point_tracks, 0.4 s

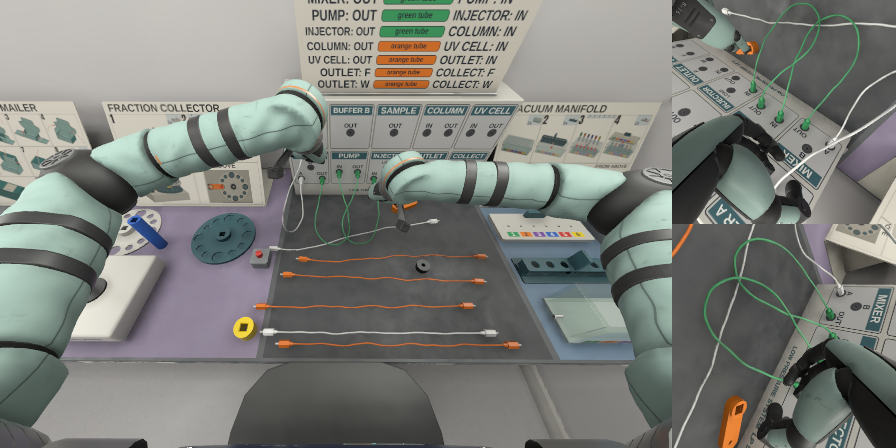R 140 -59 584, 55 17 82, -78 -25 58, 13, tips 15 21 91, 14 57 91, 5 36 62. L -86 -155 514, -60 -15 79, -78 -8 -61, 14, tips 14 -21 91, 14 -58 92, 5 -36 62. Base. Head 0 46. Camera 1390, 0 -62 -78
0: (369.1, 186.3, 0.486)
1: (394.6, 201.5, 0.575)
2: (383.1, 199.1, 0.594)
3: (0.015, 0.021, 0.091)
4: (0.014, 0.057, 0.091)
5: (0.005, 0.036, 0.062)
10: (327.3, 149.8, 0.420)
11: (290.7, 153.3, 0.503)
12: (303.8, 157.3, 0.524)
13: (0.014, -0.021, 0.091)
14: (0.014, -0.058, 0.092)
15: (0.005, -0.036, 0.062)
base: (0.000, 0.000, 0.000)
head: (0.001, 0.802)

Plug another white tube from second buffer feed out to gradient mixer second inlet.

0: (380.3, 186.8, 0.505)
1: (407.4, 205.3, 0.583)
2: (396.7, 201.5, 0.605)
3: (0.015, 0.021, 0.090)
10: (329.1, 156.8, 0.433)
11: (286.3, 169.3, 0.504)
12: (298.6, 170.9, 0.528)
